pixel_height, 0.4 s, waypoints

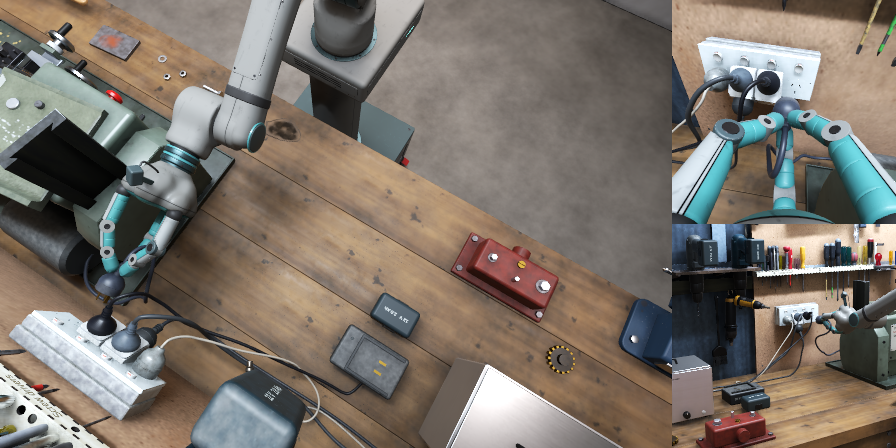R -347 619 106, -43 16 -89, -79 40 46, 6, tips 0 -11 179, 12 8 182, -10 7 180. Camera 867, 0 96 27, 100 0 0

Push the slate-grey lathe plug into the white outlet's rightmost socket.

R113271251477510486494t500518489i489489493m518490488
